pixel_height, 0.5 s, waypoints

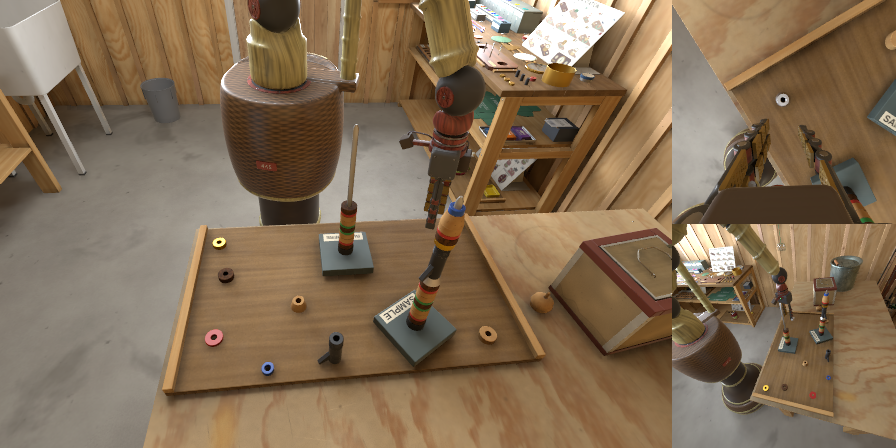R 241 528 598, 6 100 -2, -34 0 -94, 46. Camera 622, 3 69 72, 100 -4 0

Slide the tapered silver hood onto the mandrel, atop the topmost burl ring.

R450222076500500499500
